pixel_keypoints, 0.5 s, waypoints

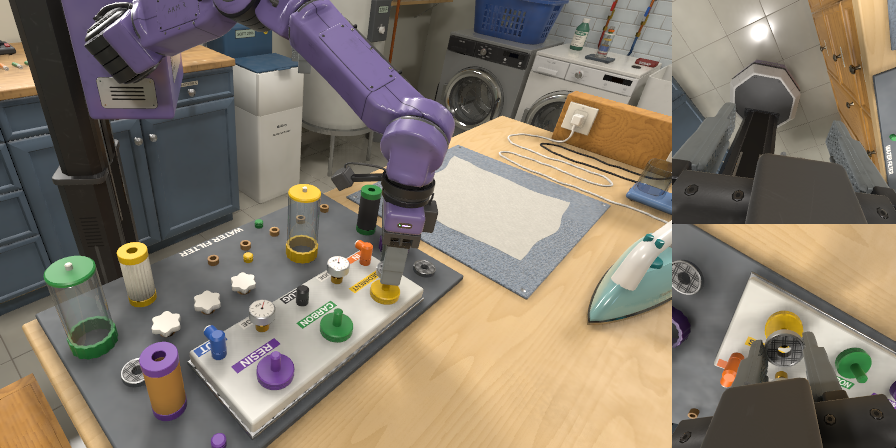R 82 64 646, -9 82 57, -9 56 -82, 38. L -83 -383 1013, -9 82 56, 22 57 -79, 94. Base. Camera 509, 8 -82 -56

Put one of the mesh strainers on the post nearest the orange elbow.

R563489529550569523551602530 L466173500
